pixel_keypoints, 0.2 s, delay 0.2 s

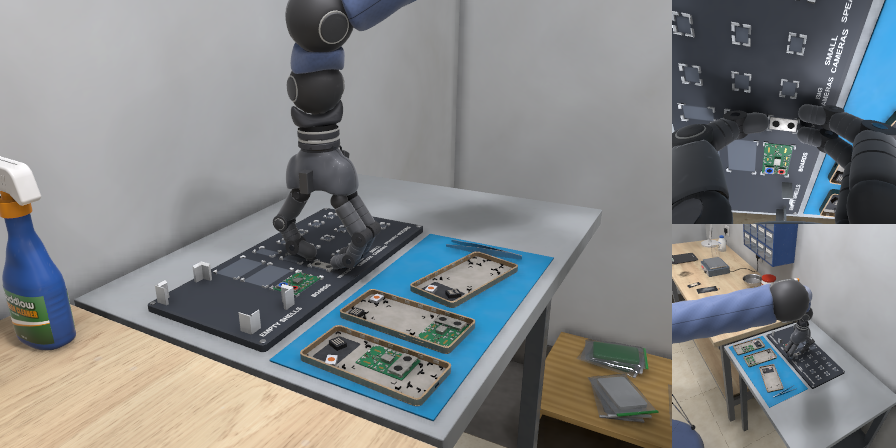R -15 56 935, 5 93 35, 88 13 -46, 34, tips 0 -30 159, 15 26 160, -15 28 161. Base. Camera 407, -4 -93 -36

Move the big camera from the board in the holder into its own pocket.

R484434497477543494500550500t500505500i500497500m500495499 B500500500
